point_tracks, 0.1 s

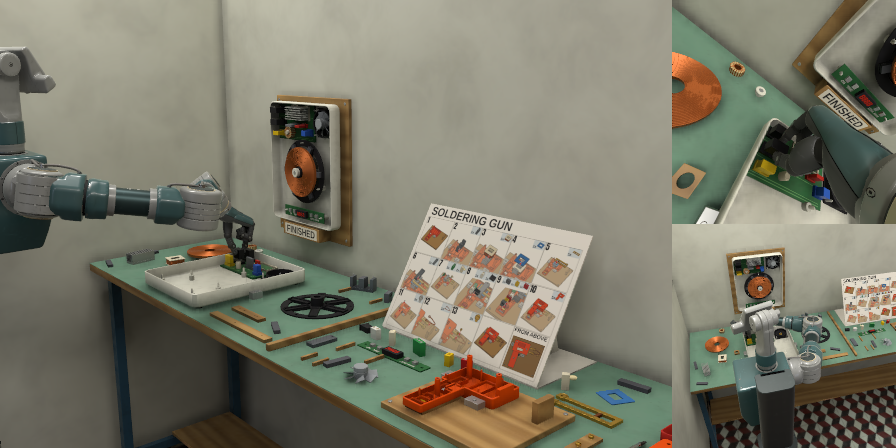R -277 73 2166, 3 97 24, 78 -18 60, 4, tips 15 33 124, 16 60 126, 7 45 63, -10 42 56, -22 41 51. Base. Camera 605, -1 -98 -22
0: (235.5, 207.5, 2.137)
1: (234.6, 249.2, 2.158)
2: (241.9, 247.5, 2.173)
3: (0.015, 0.033, 0.124)
4: (0.016, 0.060, 0.126)
5: (0.007, 0.045, 0.063)
6: (-0.010, 0.042, 0.056)
7: (-0.022, 0.041, 0.051)
base: (0.000, 0.000, 0.000)

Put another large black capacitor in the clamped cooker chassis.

0: (235.6, 208.7, 2.138)
1: (235.3, 250.2, 2.161)
2: (241.3, 248.8, 2.173)
3: (0.017, 0.047, 0.120)
4: (0.018, 0.046, 0.121)
6: (-0.010, 0.042, 0.057)
7: (-0.021, 0.041, 0.052)
